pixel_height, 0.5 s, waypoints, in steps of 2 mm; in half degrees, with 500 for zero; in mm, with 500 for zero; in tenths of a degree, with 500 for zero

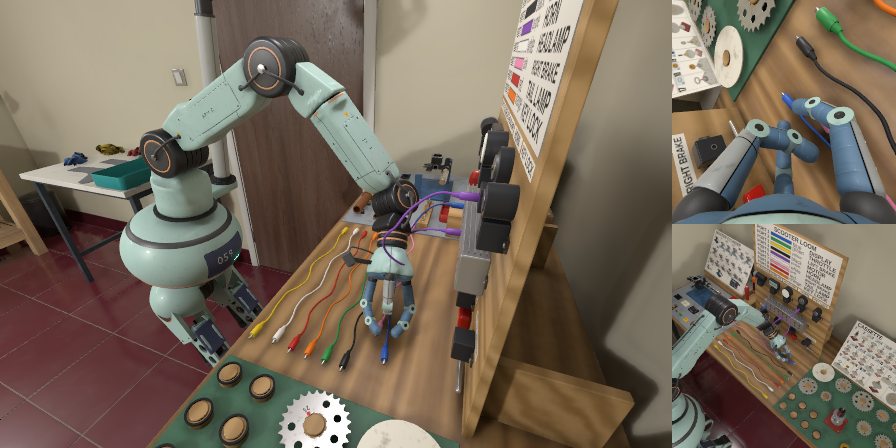R 76 438 396, -14 70 -70, 14 71 69, 28, tips 0 28 102, 17 10 147, -17 9 147. Base. Camera 1305, -2 48 88, 100 4 0

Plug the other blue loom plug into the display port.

R384344422500503499501t500500500i500500499m500500500 B500500500
